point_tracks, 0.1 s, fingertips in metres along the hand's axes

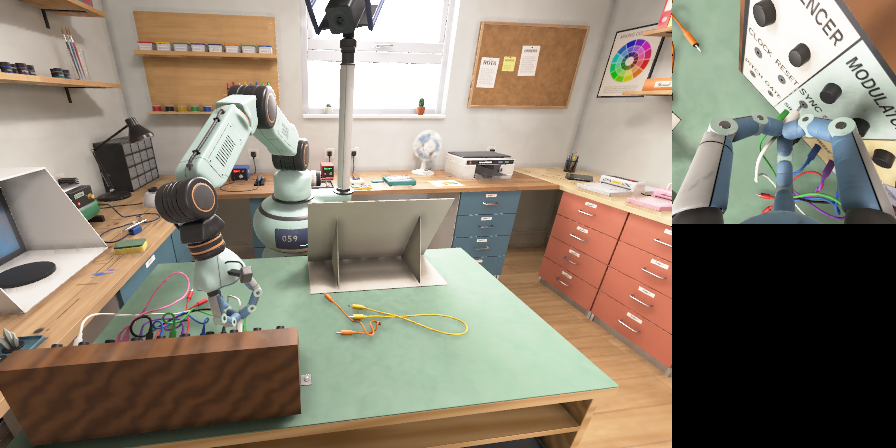R -192 189 599, 25 91 33, -88 35 -31, 1, tips 0 -9 133, 5 3 131, -9 6 134. Base. Camera 1339, 1 -93 -38
0: (215.4, 265.8, 0.560)
1: (243.5, 315.8, 0.603)
2: (232.9, 320.6, 0.596)
3 thumb: (0.000, -0.009, 0.133)
4 index: (0.005, 0.003, 0.131)
5 middle: (-0.009, 0.006, 0.134)
base: (0.000, 0.000, 0.000)

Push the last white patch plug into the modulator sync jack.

0: (215.4, 267.6, 0.559)
1: (243.3, 317.7, 0.601)
2: (233.3, 322.2, 0.595)
3 thumb: (0.000, -0.004, 0.130)
4 index: (0.004, 0.002, 0.129)
5 middle: (-0.002, 0.001, 0.128)
